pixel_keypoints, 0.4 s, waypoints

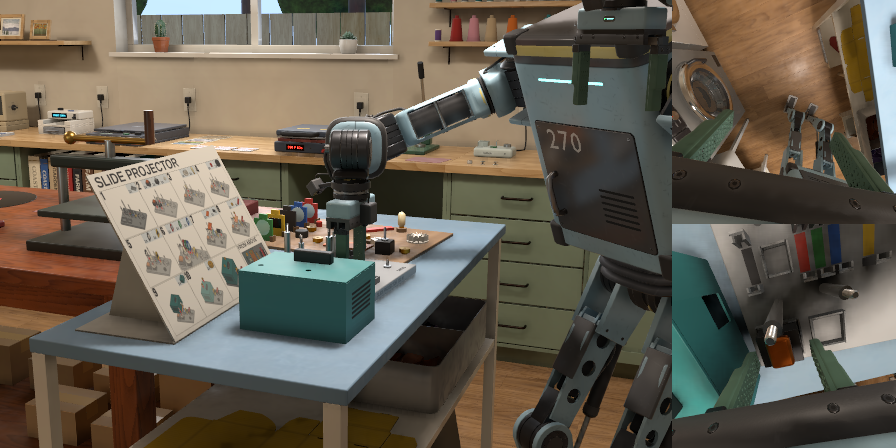R 28 71 1545, 1 98 21, 44 -19 88, 58. L 382 -171 1157, 0 98 22, -56 -18 81, 110. Base. Camera 1282, 0 -98 -22

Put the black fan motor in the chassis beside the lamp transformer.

R524419540516519540532507538 L782178500 B500500500
